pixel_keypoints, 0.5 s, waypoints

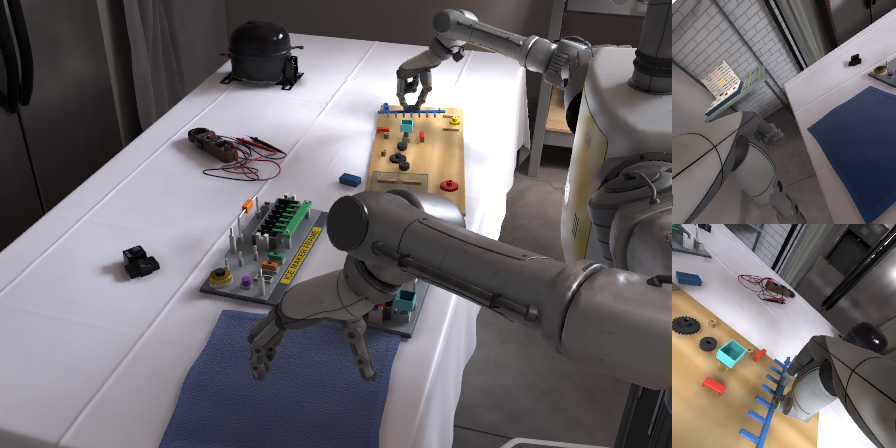R 197 -309 1968, 1 84 55, -100 -4 7, 3, tips 16 38 134, 17 66 135, 7 47 69, -11 45 62. L -22 161 891, 1 84 54, 99 8 -13, 104, tips 9 10 133, 25 -112 135, 6 -113 135, -11 -113 131. Base. Camera 875, -1 -84 -54

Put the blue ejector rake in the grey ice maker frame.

R558236441559306443553307441t502519493i503481493m500500499r500501499 L478582499532712499429697499 B500500500
